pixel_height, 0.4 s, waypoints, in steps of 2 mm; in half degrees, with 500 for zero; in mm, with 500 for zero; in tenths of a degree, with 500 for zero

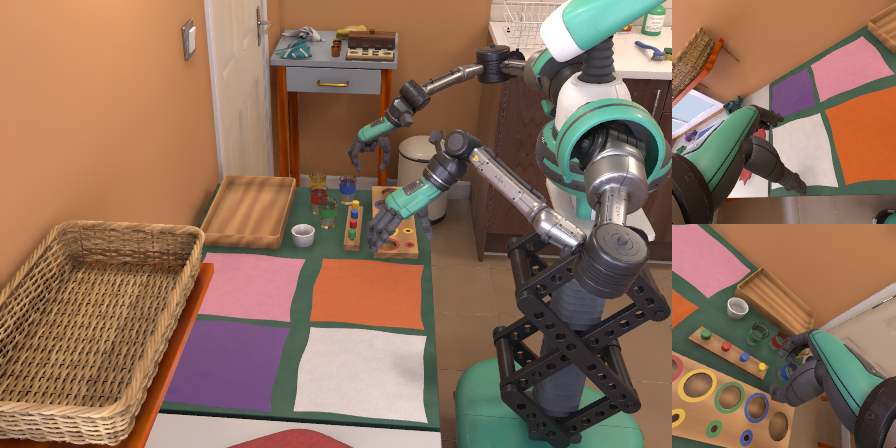R 97 843 1698, 0 100 1, -100 0 9, 46, tips 15 17 124, 24 78 126, 6 78 125, -10 40 66, -22 39 60. L 133 747 1187, 0 100 0, 98 0 20, 96, tips 15 12 123, 21 -106 124, 4 -106 125, -13 -107 122, -28 -104 102. Base. Camera 1782, 0 52 86, 100 -1 0

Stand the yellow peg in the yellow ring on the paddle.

R362172458500500500488t500506500i500495500m500496499r500500499l500500500 L400237517 B500500500
